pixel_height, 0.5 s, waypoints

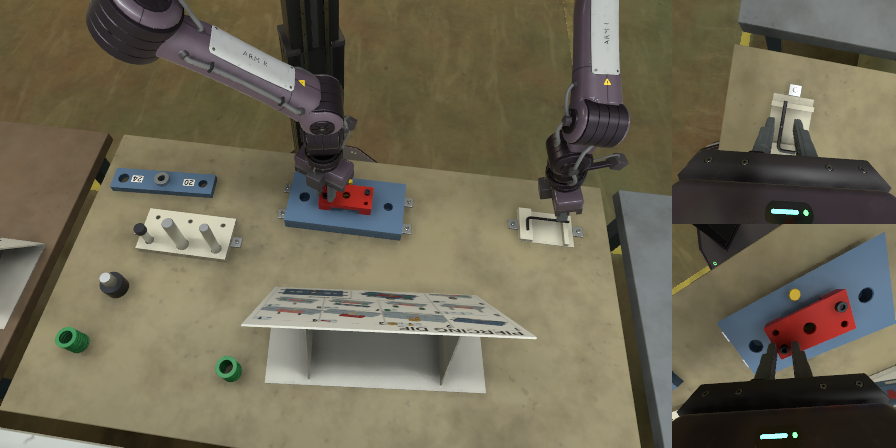R -28 827 511, 0 100 0, 87 0 -49, 20. L 474 833 472, 34 94 -2, -6 0 -100, 26. Base. Camera 902, 0 89 47, 100 1 0

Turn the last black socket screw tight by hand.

R324192075500500500480 L560208069500500500500 B500500500
